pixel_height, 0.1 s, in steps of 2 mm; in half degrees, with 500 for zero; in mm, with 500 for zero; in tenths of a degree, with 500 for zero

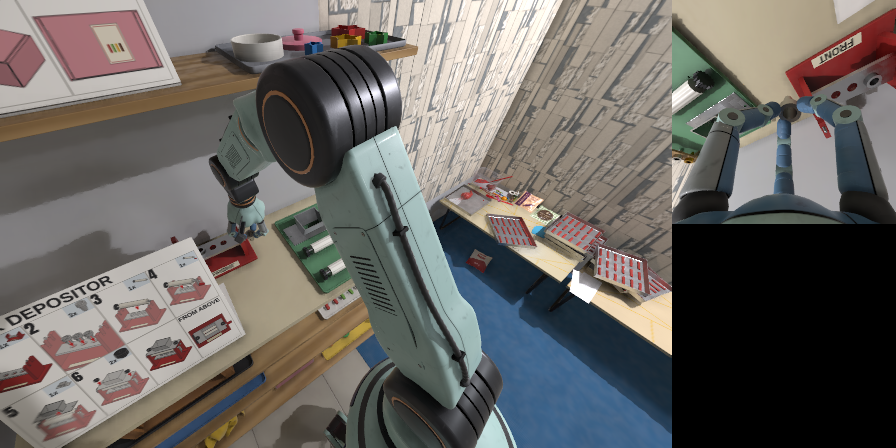R -243 536 475, -13 98 16, -89 -19 42, 19, tips 0 -13 146, 22 13 147, -13 7 146. Base. Camera 1543, 0 73 69, 100 0 0

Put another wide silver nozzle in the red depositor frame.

R232231503491500495485t501510495i482489492m515493491 B500500500
